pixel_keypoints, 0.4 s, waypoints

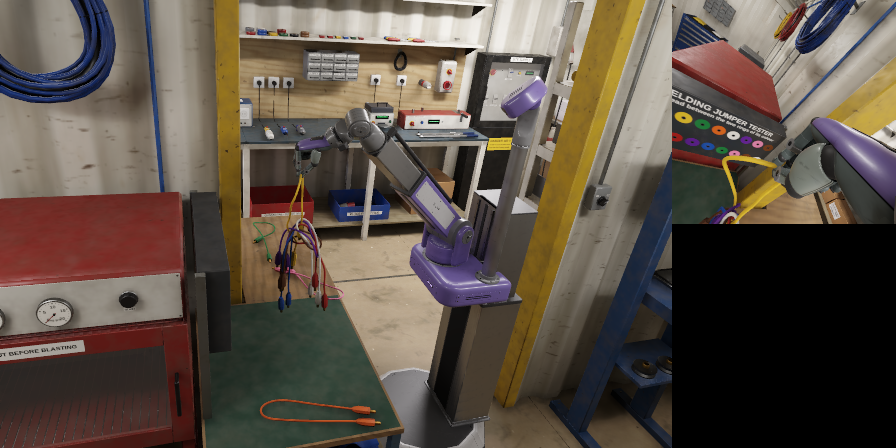R -107 -154 1506, -32 83 46, -94 -34 -2, 0, tips 16 43 122, 24 51 120, 7 51 124, -8 29 64, -17 31 56. Base. Camera 1157, 8 -89 -45

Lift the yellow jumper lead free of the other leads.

R472385458464444456458442453t505536478i494482492m496479487r500500499l501500501 B500500500
